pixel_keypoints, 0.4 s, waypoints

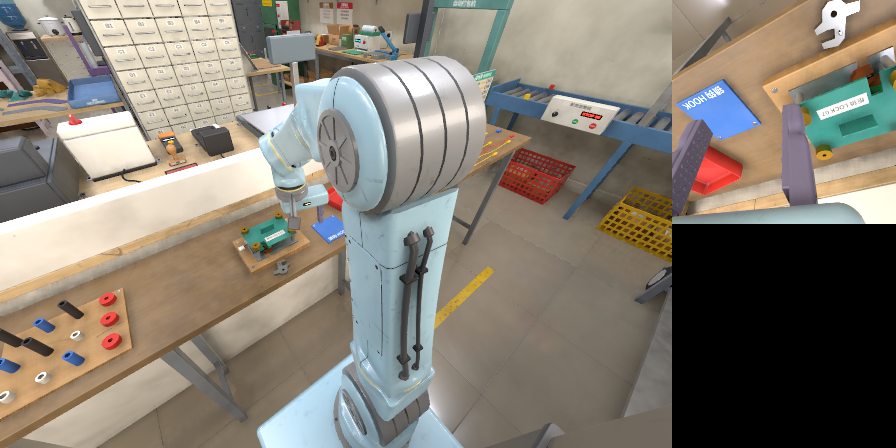R -95 0 607, 0 74 68, -93 25 -27, 55. Base. Camera 541, 0 -74 -67

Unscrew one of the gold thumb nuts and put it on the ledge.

R442441606458494585441500600 B500500500
